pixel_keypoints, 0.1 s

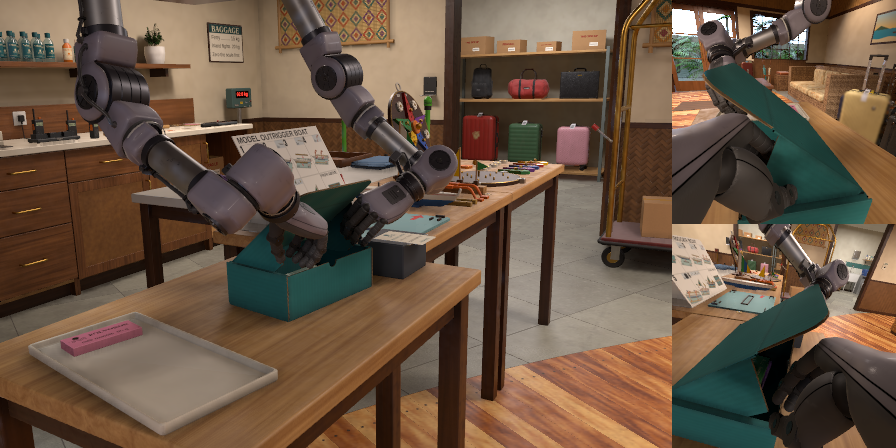R -84 53 1065, -23 79 56, 73 -24 64, 9, tips 16 36 122, 22 60 125, 5 61 124, -12 62 122, -30 59 109. L 26 14 1270, -59 70 41, 54 -4 84, 0, tips 15 -41 123, 21 -55 124, 5 -55 124, -12 -55 121, -29 -53 110. Base. Camera 406, -2 -98 -22

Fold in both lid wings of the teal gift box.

R449453481431551475448543478t500496502i500503501m500502501r500502500l499506500 L547446500513509500508510500t501491497i500506498m500502499r500501499l500500500 B500500500
